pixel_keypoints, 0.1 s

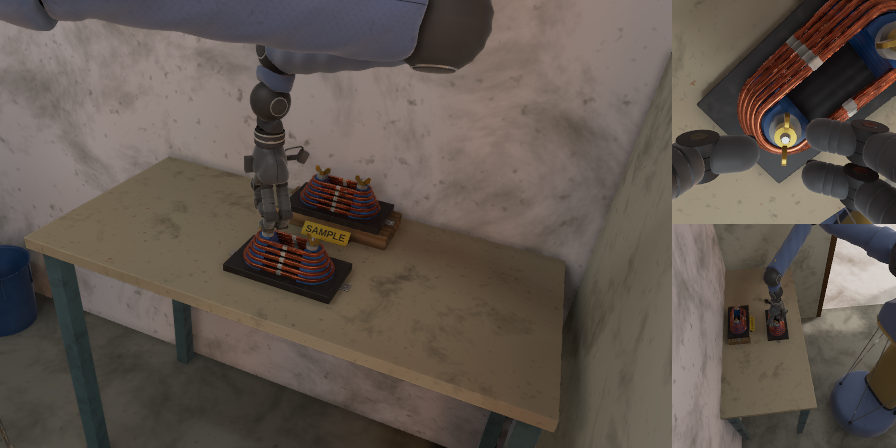R -146 -7 1147, -9 85 51, 39 50 -77, 28, tips 0 -27 159, 15 23 160, -15 23 160. Base. Camera 702, 9 -86 -51

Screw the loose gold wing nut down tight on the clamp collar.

R432427506428495504435509509t500503498i500498499m500498499 B500500500
